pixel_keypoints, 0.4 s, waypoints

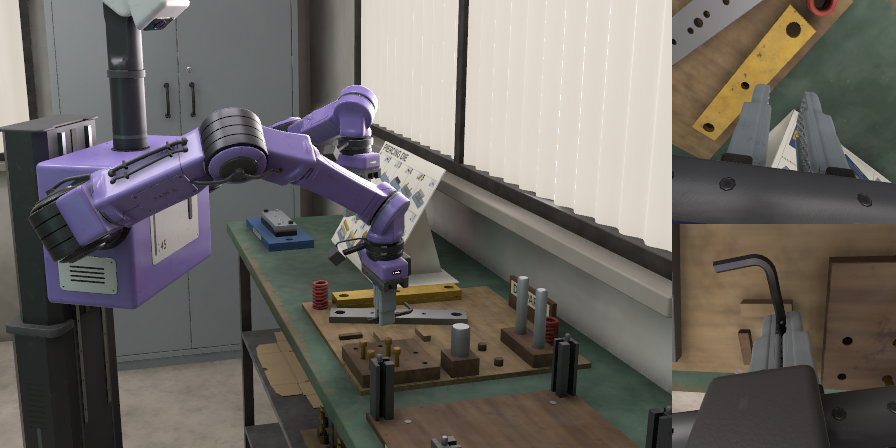R 89 167 1580, 3 93 37, 39 33 -86, 6. L 40 -25 1771, 1 97 23, -70 -16 69, 24. Base. Camera 1404, 0 -97 -25

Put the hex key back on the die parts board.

R560558523557648512561653514 L519392502512477502527482503 B500500501
